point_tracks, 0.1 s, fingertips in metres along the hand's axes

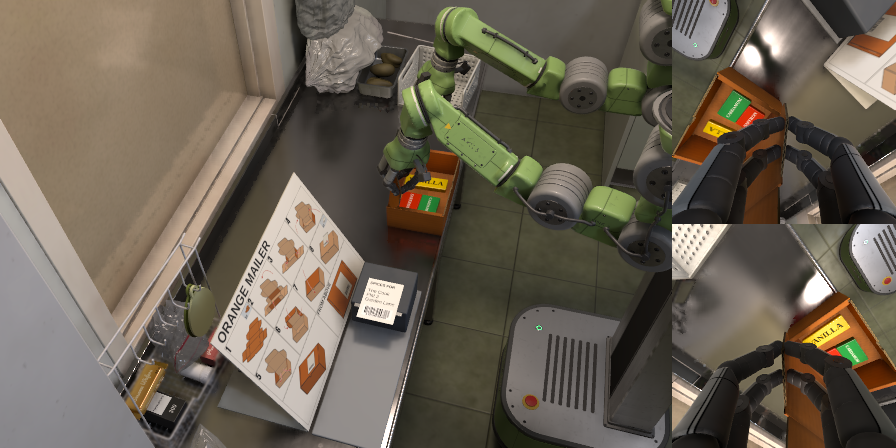R 217 -270 1592, -18 63 75, 52 71 -47, 0, tips 19 -6 147, 18 6 145, -18 8 146, -18 -5 146. L 136 -91 1439, -12 54 83, -93 22 -28, 0, tips 19 8 147, 18 -5 146, -18 -9 146, -18 5 146. Base. Camera 1998, -5 -66 -75
0: (437.8, 74.2, 1.502)
1: (420.7, 110.9, 1.597)
2: (425.4, 116.0, 1.587)
3 thumb: (0.019, -0.006, 0.147)
4 index: (0.018, 0.006, 0.145)
5 middle: (-0.018, 0.008, 0.146)
6 ring: (-0.018, -0.005, 0.146)
10: (407.5, 147.7, 1.339)
11: (392.0, 183.1, 1.436)
12: (400.2, 181.3, 1.441)
13 thumb: (0.019, 0.008, 0.147)
14 index: (0.018, -0.005, 0.146)
15 middle: (-0.018, -0.009, 0.146)
16 ring: (-0.018, 0.005, 0.146)
base: (0.000, 0.000, 0.000)

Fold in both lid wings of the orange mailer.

0: (443.2, 84.2, 1.489)
1: (422.6, 117.9, 1.586)
2: (425.5, 123.8, 1.576)
3 thumb: (0.019, 0.020, 0.131)
4 index: (0.018, -0.025, 0.126)
5 middle: (-0.018, -0.025, 0.124)
6 ring: (-0.018, 0.024, 0.126)
10: (417.1, 153.5, 1.339)
11: (396.6, 188.2, 1.433)
12: (403.3, 184.9, 1.442)
13 thumb: (0.019, -0.016, 0.132)
14 index: (0.018, 0.025, 0.125)
15 middle: (-0.018, 0.027, 0.124)
16 ring: (-0.018, -0.025, 0.125)
